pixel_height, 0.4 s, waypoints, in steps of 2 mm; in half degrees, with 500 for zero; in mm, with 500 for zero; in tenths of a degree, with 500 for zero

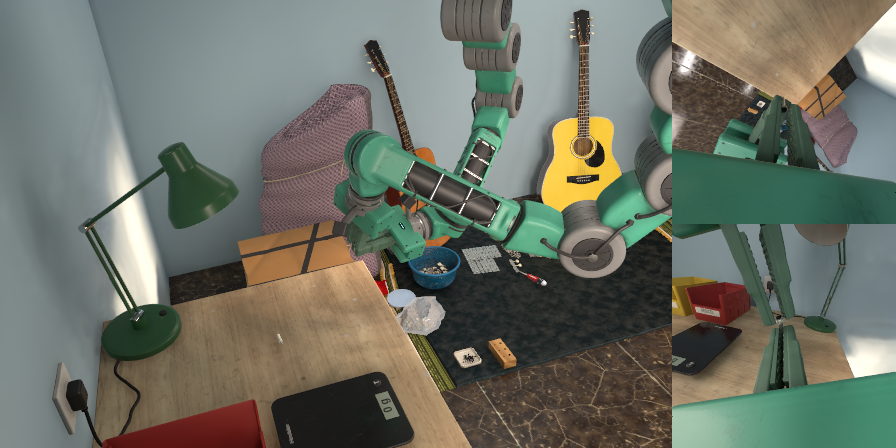R -29 667 1000, -89 -1 -45, -42 -38 83, 3. L -20 651 998, -18 93 33, -64 -37 68, 10. Base. Camera 1721, -5 52 86, 100 9 0

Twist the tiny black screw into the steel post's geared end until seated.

R351250527501500499498 L355244535520400464500 B500500500
